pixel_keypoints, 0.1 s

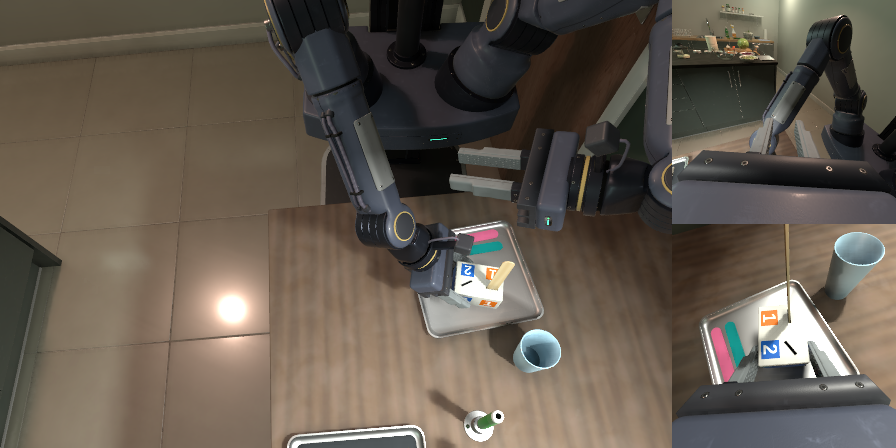R 222 102 867, 67 45 59, -20 88 -44, 65. L 159 -68 616, -88 -17 44, 36 -83 42, 31. Camera 857, -5 -46 -89

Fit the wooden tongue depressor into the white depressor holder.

R587543501628546505622627497 L731436500
